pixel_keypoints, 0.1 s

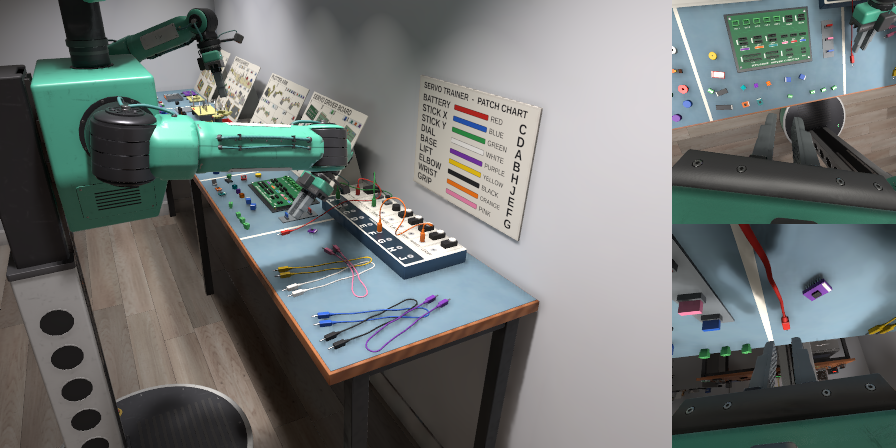R -118 -32 1446, -58 81 -3, 55 37 -75, 19. L -344 -398 1540, 22 92 32, 12 30 -95, 19. Base. Camera 669, 0 -90 -44

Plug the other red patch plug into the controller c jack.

R482436501455482502461490502 L375243500 B500500500
